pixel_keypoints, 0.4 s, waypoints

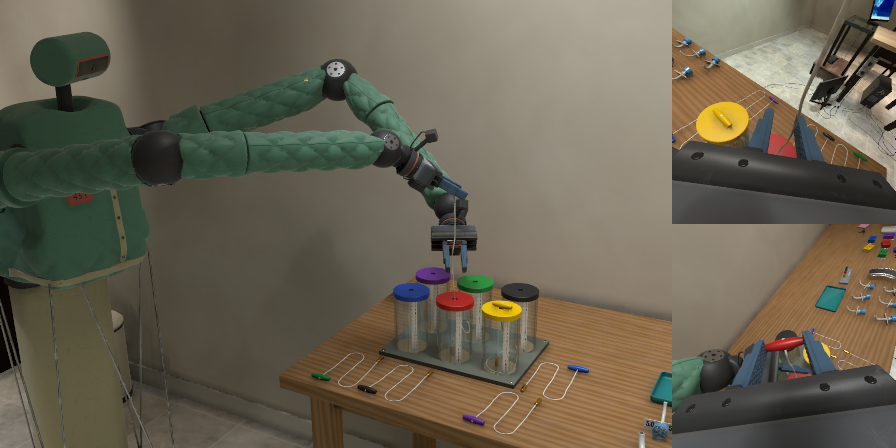R 287 -77 1803, 86 45 24, 10 31 -95, 49. L 287 102 1844, -5 70 -72, -100 1 8, 28. Camera 922, -4 -95 -31

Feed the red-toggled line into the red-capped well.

R578413500617445498623454503 L615509500614562499622562500
